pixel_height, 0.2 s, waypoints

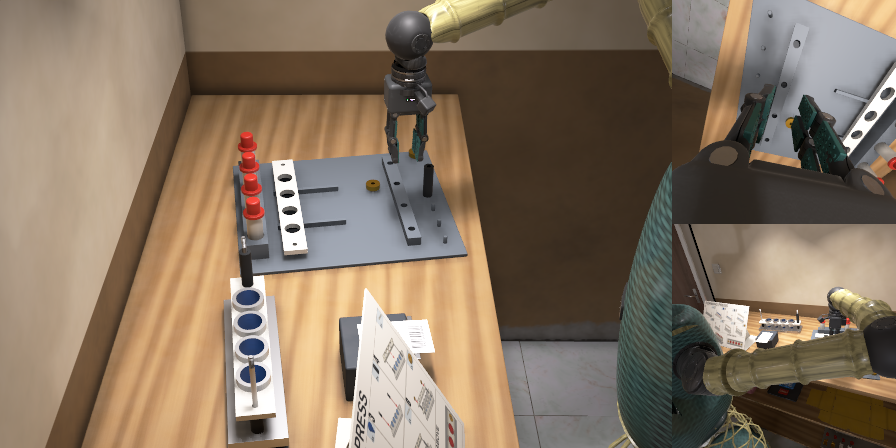R 119 931 1534, -1 100 -2, -99 -1 -14, 34. Base. Camera 1088, -1 59 81, 100 2 0

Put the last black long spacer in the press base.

R421141148497502499500 B500500500
